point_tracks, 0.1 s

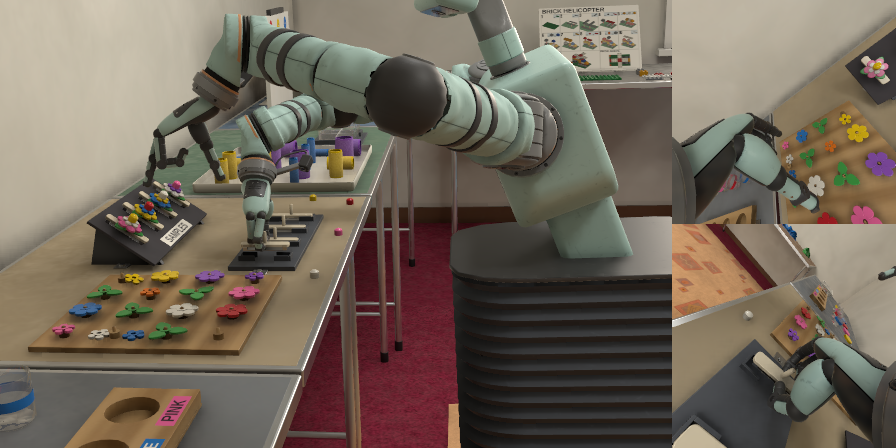R -121 43 1428, 4 96 27, -14 28 -95, 4, tips 14 27 90, 16 50 91, 6 37 53. L -211 -65 1207, 5 96 28, 98 -9 16, 61, tips 13 11 103, 13 -89 104, 5 -36 63. Base. Camera 453, -4 -96 -28
0: (256.0, 177.5, 1.395)
1: (262.5, 246.8, 1.440)
2: (259.3, 251.3, 1.417)
3: (0.014, 0.027, 0.090)
4: (0.016, 0.050, 0.091)
5: (0.006, 0.037, 0.053)
10: (173.9, 89.3, 1.174)
11: (211.7, 173.9, 1.214)
12: (152.8, 178.8, 1.201)
13: (0.013, 0.011, 0.103)
14: (0.013, -0.089, 0.104)
15: (0.005, -0.036, 0.063)
base: (0.000, 0.000, 0.000)

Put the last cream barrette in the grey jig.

0: (254.9, 181.3, 1.395)
1: (263.2, 250.1, 1.440)
2: (260.0, 254.2, 1.422)
3: (0.016, 0.036, 0.085)
4: (0.017, 0.040, 0.086)
10: (173.8, 89.4, 1.174)
11: (211.8, 174.0, 1.214)
12: (152.7, 178.9, 1.201)
13: (0.013, 0.010, 0.103)
